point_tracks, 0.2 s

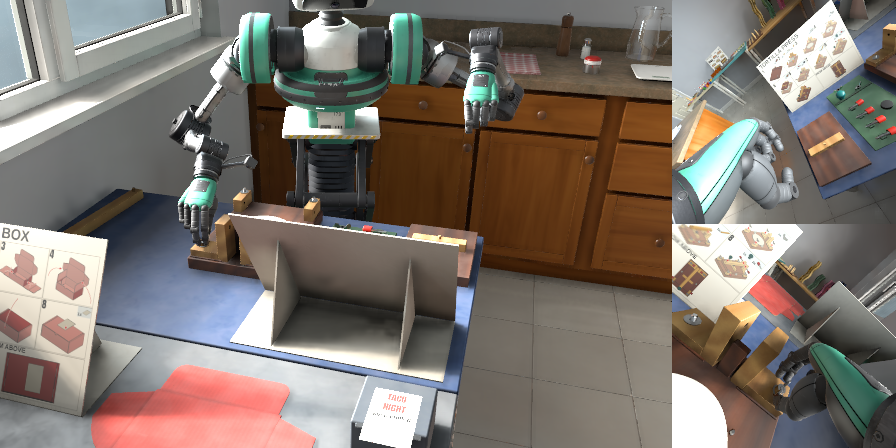R -305 32 1487, -4 97 24, -13 23 -96, 23, tips 12 28 124, 24 65 126, 7 66 126, -10 40 66, -21 39 59. L 314 -216 1502, 0 89 46, 22 -45 87, 15, tips 18 -26 107, 17 -68 108, 6 -43 74, -10 -40 66, -21 -40 59. Base. Camera 1542, 0 -89 -46
0: (203.4, 186.2, 1.459)
1: (206.8, 234.6, 1.508)
2: (200.8, 239.3, 1.467)
3: (0.012, 0.028, 0.124)
4: (0.024, 0.065, 0.126)
5: (0.007, 0.066, 0.126)
6: (-0.010, 0.040, 0.066)
7: (-0.021, 0.039, 0.059)
10: (473.8, 80.4, 1.446)
11: (468.9, 128.6, 1.517)
12: (468.3, 133.4, 1.486)
13: (0.018, -0.026, 0.107)
14: (0.017, -0.068, 0.108)
15: (0.006, -0.043, 0.074)
16: (-0.010, -0.040, 0.066)
17: (-0.021, -0.040, 0.059)
base: (0.000, 0.000, 0.000)

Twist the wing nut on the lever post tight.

0: (202.9, 186.4, 1.459)
1: (205.5, 235.5, 1.501)
2: (202.0, 238.6, 1.474)
3: (0.030, 0.035, 0.123)
4: (0.024, 0.064, 0.126)
5: (0.005, 0.057, 0.123)
6: (-0.010, 0.041, 0.066)
10: (474.0, 80.5, 1.446)
11: (469.0, 128.6, 1.517)
12: (468.4, 133.4, 1.486)
17: (-0.021, -0.040, 0.058)
